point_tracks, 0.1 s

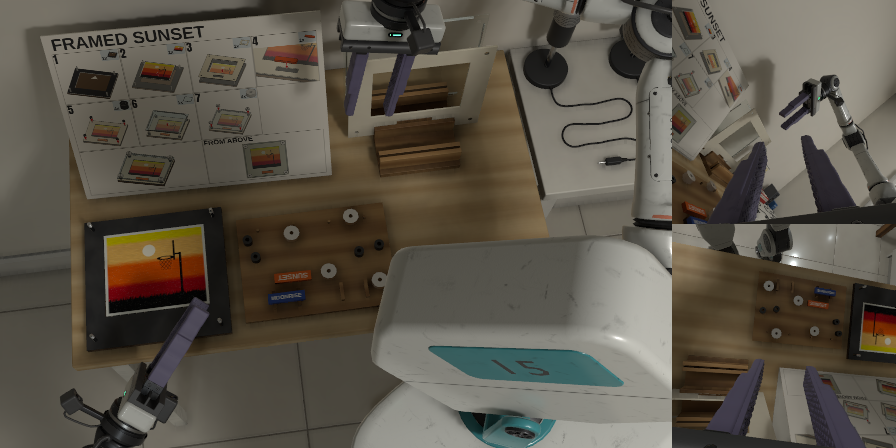R 48 -169 1205, -16 58 80, -98 1 -20, 46. L -195 124 1201, 54 -84 -2, 15 13 -98, 40. Base. Camera 2131, 0 -38 -92
0: (386.2, 39.5, 1.109)
1: (391.3, 103.8, 1.212)
2: (346.0, 103.0, 1.199)
10: (151.1, 382.4, 1.204)
11: (196.4, 316.1, 1.172)
12: (196.6, 306.3, 1.231)
base: (0.000, 0.000, 0.000)

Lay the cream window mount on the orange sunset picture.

0: (402.9, 19.9, 1.105)
1: (407.7, 89.1, 1.204)
2: (364.0, 73.5, 1.208)
10: (151.0, 382.1, 1.204)
11: (196.4, 315.9, 1.171)
12: (196.6, 306.1, 1.230)
